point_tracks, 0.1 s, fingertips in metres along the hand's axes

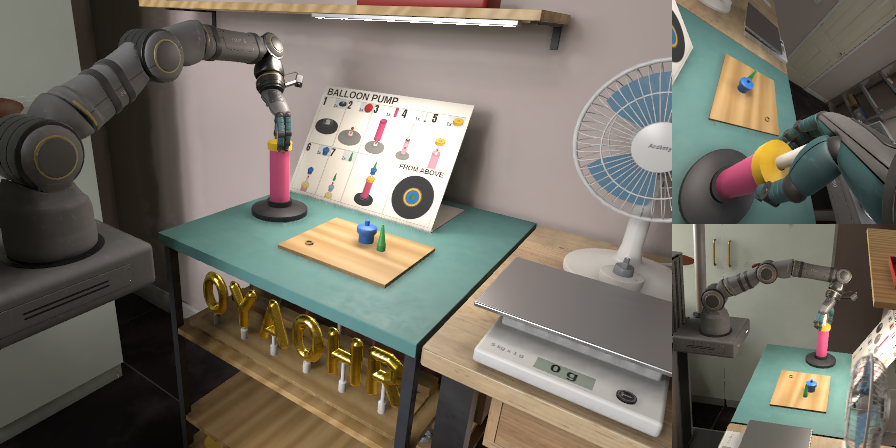R -123 -182 1093, -5 92 38, 31 37 -88, 51, tips 12 6 104, 18 69 106, 3 69 105. Base. Camera 1300, 5 -92 -38
0: (280.4, 86.5, 1.048)
1: (276.8, 138.2, 1.124)
2: (283.4, 145.4, 1.062)
3 thumb: (0.012, 0.006, 0.104)
4 index: (0.018, 0.069, 0.106)
5 middle: (0.003, 0.069, 0.105)
base: (0.000, 0.000, 0.000)

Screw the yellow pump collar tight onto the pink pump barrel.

0: (281.0, 86.9, 1.048)
1: (273.6, 138.6, 1.121)
2: (287.5, 145.7, 1.064)
3 thumb: (0.011, 0.005, 0.104)
4 index: (0.018, 0.070, 0.106)
5 middle: (0.003, 0.072, 0.105)
